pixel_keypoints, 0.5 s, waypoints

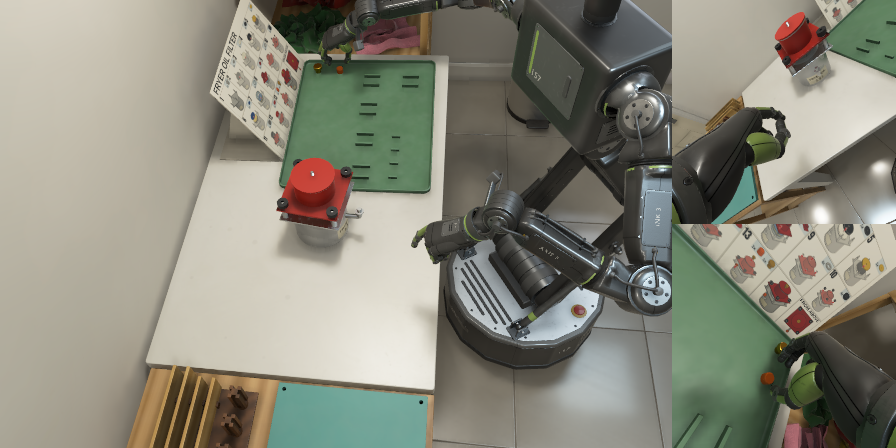R 5 -511 1921, 11 41 91, -99 -4 14, 37, tips 15 21 124, 24 73 125, 6 73 125, -10 40 66, -21 39 60. L 229 63 1327, 10 57 82, 97 12 -20, 0, tips 33 -78 95, 29 -109 122, 5 -40 64, -10 -38 58, -22 -37 55. Base. Camera 2087, -9 -57 -82

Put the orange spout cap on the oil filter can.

R498227515513266513493266514t500499500i500500500m500500500r500500500l500500500 L607495500t500500500i500500500m500500500r500500500l500500500 B500500500
